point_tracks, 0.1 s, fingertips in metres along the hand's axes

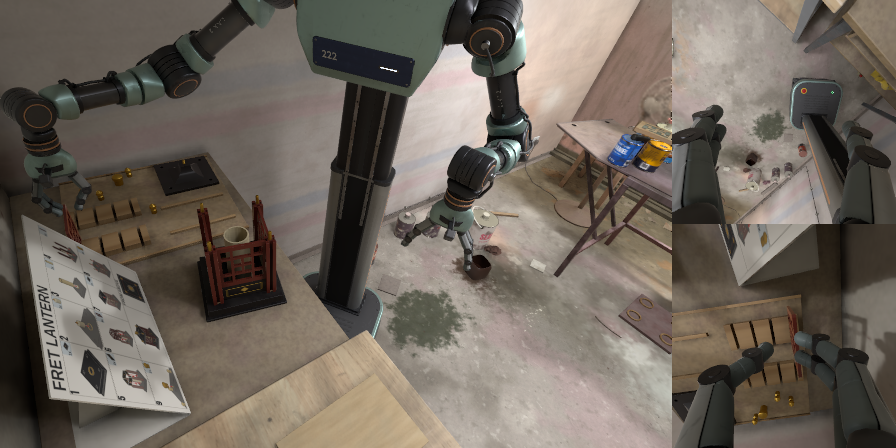R -625 -42 881, -13 76 63, -89 19 -41, 22, tips 0 -20 146, 12 19 147, -12 19 147. L 236 64 887, -11 73 67, -93 -31 19, 126, tips 0 75 145, 12 -74 147, -12 -74 147. Base. Camera 1669, 11 -74 -67
0: (48.7, 160.2, 0.805)
1: (77.3, 203.4, 0.890)
2: (55.7, 206.5, 0.872)
3 thumb: (0.000, -0.020, 0.146)
4 index: (0.012, 0.019, 0.147)
5 middle: (-0.012, 0.019, 0.147)
10: (451.9, 211.8, 0.806)
11: (405.7, 240.4, 0.901)
12: (466.9, 260.8, 0.873)
13 thumb: (0.000, 0.075, 0.145)
14 index: (0.012, -0.074, 0.147)
15 middle: (-0.012, -0.074, 0.147)
base: (0.000, 0.000, 0.000)

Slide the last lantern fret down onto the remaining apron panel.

0: (40.3, 161.6, 0.820)
1: (71.0, 202.4, 0.909)
2: (49.9, 206.6, 0.890)
4 index: (0.012, 0.020, 0.147)
10: (451.7, 211.3, 0.807)
11: (405.5, 240.0, 0.901)
12: (466.7, 260.3, 0.873)
